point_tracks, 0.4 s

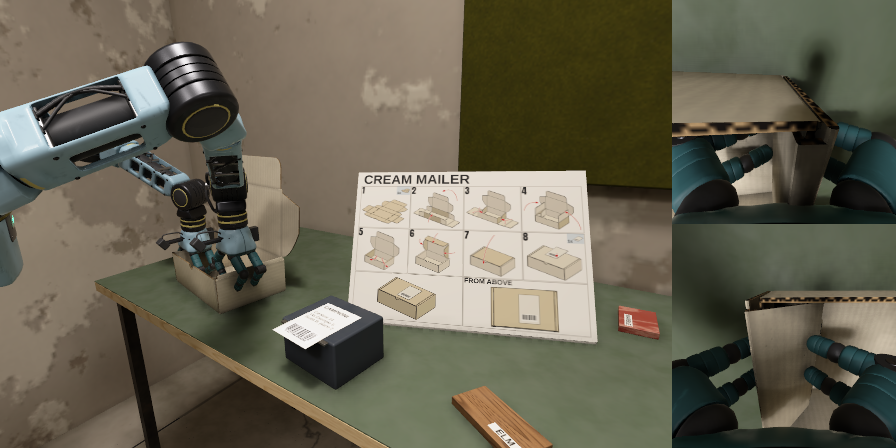R -205 133 836, 4 97 26, -66 -17 73, 40, tips 19 -28 112, 19 28 112, -19 29 113, -19 -28 113. L -359 135 1017, -4 93 36, -69 -28 67, 21, tips 19 19 109, 19 -19 109, -19 -19 109, -19 18 109. Base. Camera 374, -4 -97 -26
0: (233.3, 231.6, 0.805)
1: (246.2, 289.4, 0.814)
2: (232.8, 281.4, 0.858)
3: (0.019, -0.028, 0.112)
4: (0.019, 0.028, 0.112)
5: (-0.019, 0.029, 0.113)
6: (-0.019, -0.028, 0.113)
10: (193.3, 232.1, 0.974)
11: (193.8, 271.8, 1.031)
12: (200.9, 277.7, 1.003)
13: (0.019, 0.019, 0.109)
14: (0.019, -0.019, 0.109)
15: (-0.019, -0.019, 0.109)
16: (-0.019, 0.018, 0.109)
base: (0.000, 0.000, 0.000)

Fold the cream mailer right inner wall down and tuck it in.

0: (235.4, 235.7, 0.805)
1: (248.1, 293.3, 0.815)
2: (235.1, 285.5, 0.857)
3: (0.019, -0.025, 0.109)
5: (-0.019, 0.029, 0.112)
6: (-0.019, -0.025, 0.110)
10: (193.5, 236.7, 0.979)
11: (192.8, 275.0, 1.039)
12: (201.9, 282.8, 1.004)
14: (0.019, -0.031, 0.118)
15: (-0.019, -0.028, 0.114)
16: (-0.019, 0.019, 0.109)
